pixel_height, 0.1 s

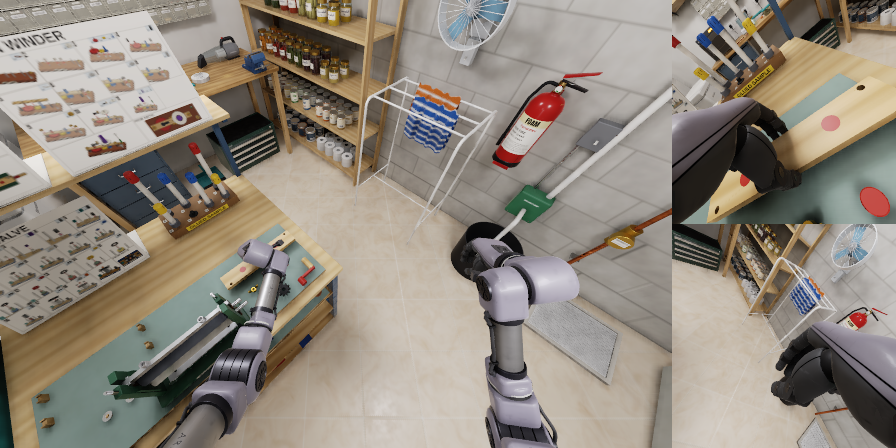R 357 560 257, 2 100 5, 14 -5 99, 16, tips 15 31 124, 22 63 125, 5 62 125, -11 40 66, -27 38 59. L -302 803 401, 0 100 0, 71 0 -71, 52, tips 14 -13 125, 23 -80 125, 5 -80 125, -11 -40 61, -27 -38 55. Base. Head 0 55. Camera 852, 0 82 57, 100 0 0

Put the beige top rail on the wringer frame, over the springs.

R467264291t500500500i500500500m500501501r500500500l500500500 L255252089499503500485t505458487i498524495m500523493r500500498l500500499 B500500500
